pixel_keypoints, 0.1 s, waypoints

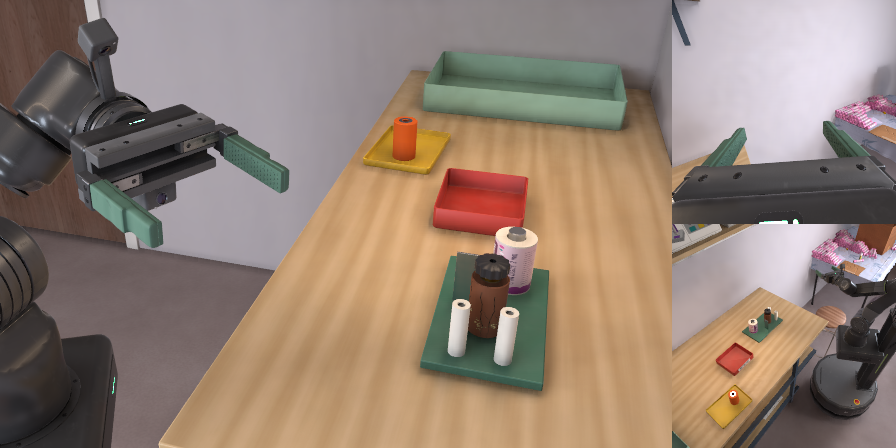R -92 -18 532, 71 44 -55, -70 35 -62, 110. Base. Camera 1372, 0 -87 -49

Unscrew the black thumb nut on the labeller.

R296376501443424501306507501 B498527512
